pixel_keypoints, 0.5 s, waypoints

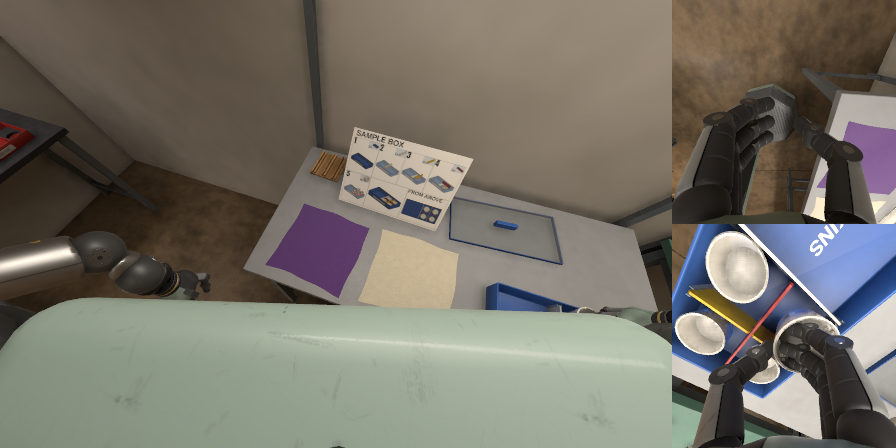R 766 304 655, 0 48 88, -44 -79 43, 3, tips 0 -18 145, 23 10 147, 0 2 144, -23 10 147. L -392 210 659, -1 47 88, 34 -83 44, 22, tips 0 21 145, 23 -20 147, 0 -19 146, -23 -19 147. Base. Camera 824, 0 -48 -88

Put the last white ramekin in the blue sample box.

R787650582745658573742651566t500511496i500490495m500500500r500488494 L340592500t500500500i500500500m500500499r500500500 B500500500
